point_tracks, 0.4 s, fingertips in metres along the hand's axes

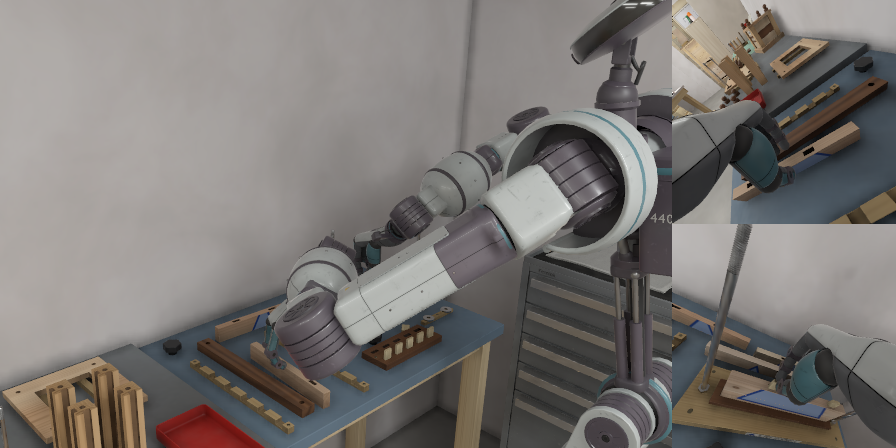R 78 139 1874, -12 90 41, -53 -41 74, 0, tips 23 50 152, 30 64 151, 8 55 91. L -113 304 1616, -3 94 33, 75 -20 63, 31, tips 21 -32 153, 29 -84 154, 6 -84 154. Base. Camera 894, 3 -94 -33
0: (370.3, 234.8, 1.825)
1: (366.2, 276.7, 1.867)
2: (362.0, 273.2, 1.881)
3 thumb: (0.023, 0.050, 0.152)
4 index: (0.030, 0.064, 0.151)
5 middle: (0.008, 0.055, 0.091)
10: (286.4, 307.8, 1.576)
11: (294.9, 351.0, 1.632)
12: (277.4, 358.1, 1.600)
13 thumb: (0.021, -0.032, 0.153)
14 index: (0.029, -0.084, 0.154)
15 middle: (0.006, -0.084, 0.154)
base: (0.000, 0.000, 0.000)

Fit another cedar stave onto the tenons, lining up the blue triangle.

0: (370.2, 241.4, 1.832)
1: (366.2, 283.0, 1.874)
2: (362.0, 279.5, 1.888)
3 thumb: (0.025, 0.063, 0.148)
4 index: (0.029, 0.045, 0.141)
5 middle: (0.008, 0.055, 0.092)
10: (286.3, 307.9, 1.576)
11: (294.8, 351.1, 1.632)
12: (277.3, 358.2, 1.600)
13 thumb: (0.022, -0.032, 0.153)
